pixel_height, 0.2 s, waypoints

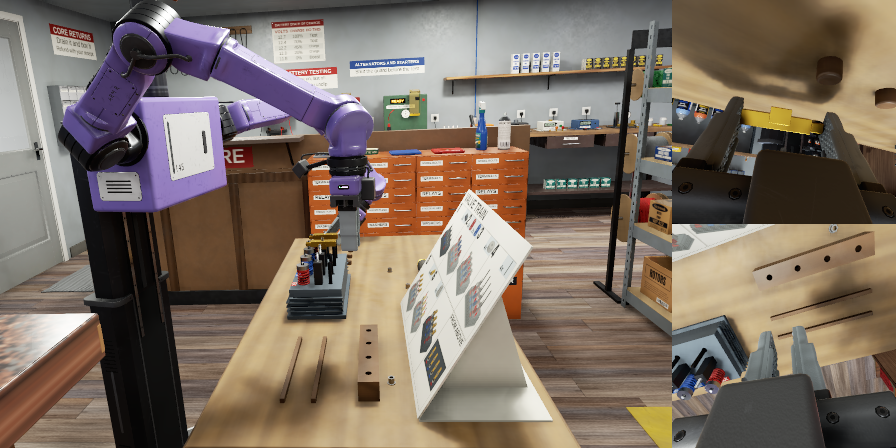R 15 245 835, 0 100 0, -18 0 -98, 18. L -28 430 1524, -65 73 -22, 32 0 -95, 73. Base. Camera 474, -1 25 97, 100 5 0

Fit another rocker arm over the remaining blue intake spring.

R350241229500500500500 L333237043492501523490 B500500500
